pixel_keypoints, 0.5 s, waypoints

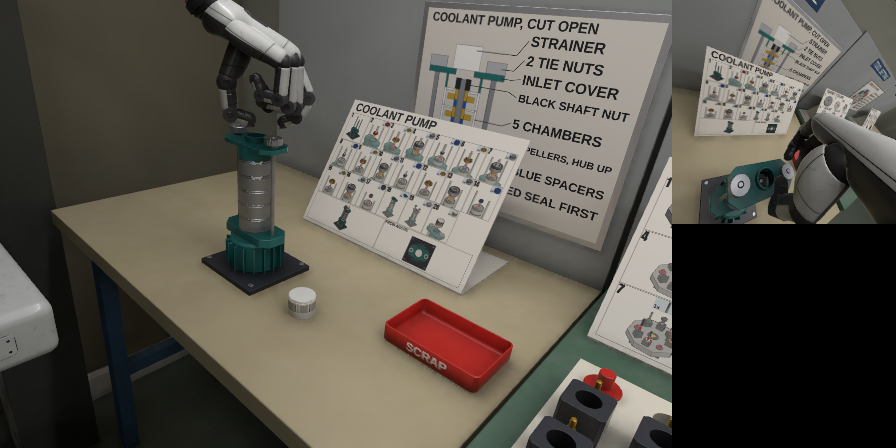R -113 -155 774, -6 91 41, 99 2 10, 17, tips 24 40 154, 24 94 157, 9 62 105, -14 58 93, -30 55 84. Base. Camera 457, 7 -91 -41

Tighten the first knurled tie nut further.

R415235528408349519424347537t499500500i500500500m500500500r500500500l500500500
